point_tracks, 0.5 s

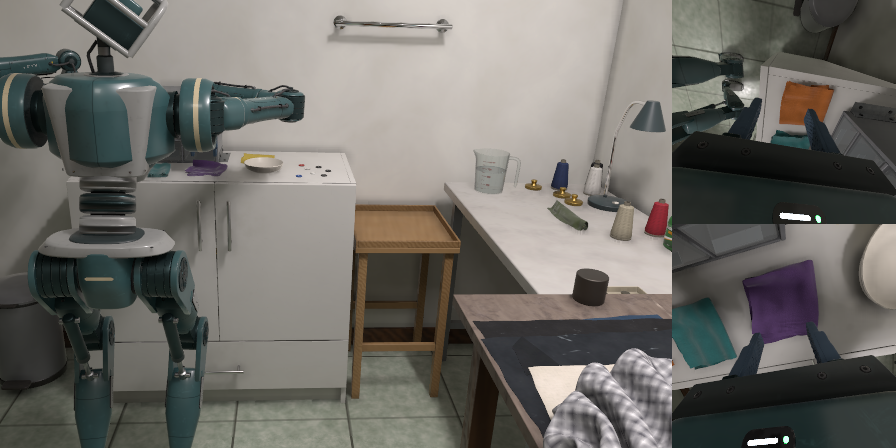R -426 -233 1982, -5 80 59, 100 0 9, 60. L -798 -289 1889, -4 93 36, -2 -36 93, 60. Base. Camera 1416, 4 -94 -35
0: (200.0, 117.2, 1.911)
1: (190.3, 150.7, 1.979)
2: (215.5, 151.0, 1.986)
10: (70.7, 89.4, 1.846)
11: (80.0, 126.1, 1.927)
12: (70.1, 131.7, 1.852)
base: (0.000, 0.000, 0.000)

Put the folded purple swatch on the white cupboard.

0: (197.4, 116.8, 1.913)
1: (189.4, 150.2, 1.986)
2: (214.8, 151.3, 1.980)
10: (70.5, 89.3, 1.846)
11: (79.8, 126.0, 1.926)
12: (70.1, 131.6, 1.852)
